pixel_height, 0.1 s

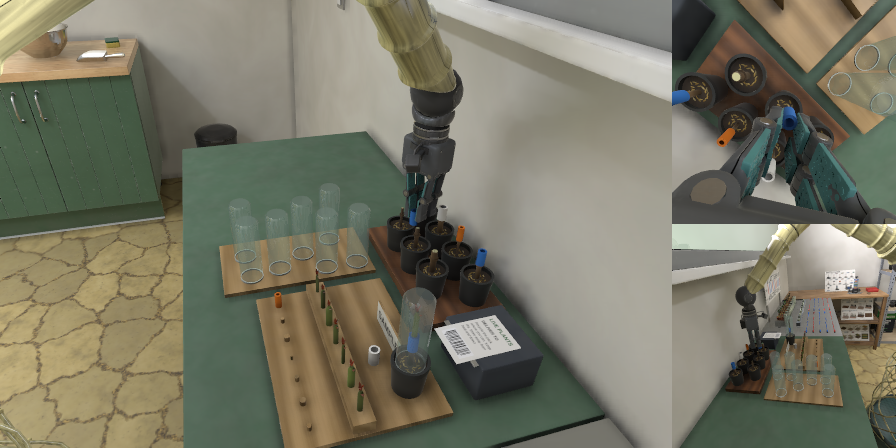R 171 476 782, 0 100 0, -67 -1 74, 14. Base. Camera 644, 1 55 83, 100 -1 0

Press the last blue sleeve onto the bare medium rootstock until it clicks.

R424204167500501499486 B500500500
